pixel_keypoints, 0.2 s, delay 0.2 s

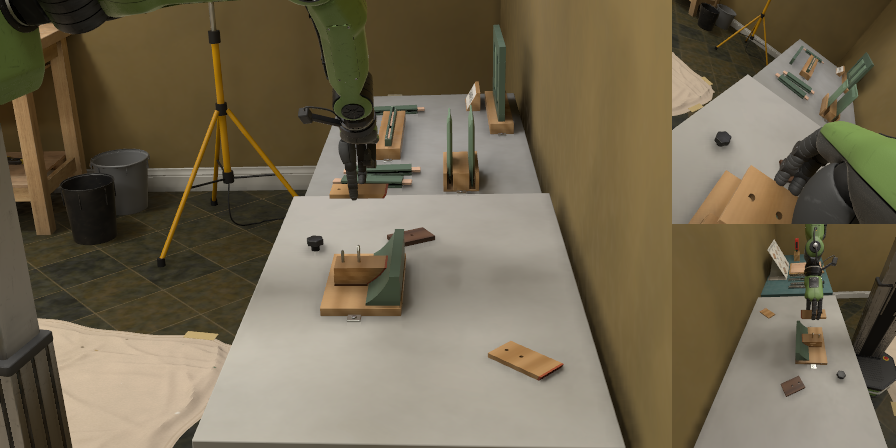R 35 -70 1707, 5 93 37, 11 -37 92, 52, tips 14 11 125, 24 77 125, 6 78 125, -10 43 57. Base. Camera 771, -5 -93 -37

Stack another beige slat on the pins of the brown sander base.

R516386510518489514521472506t501509500i499496499m501496499r500500500 B500500500
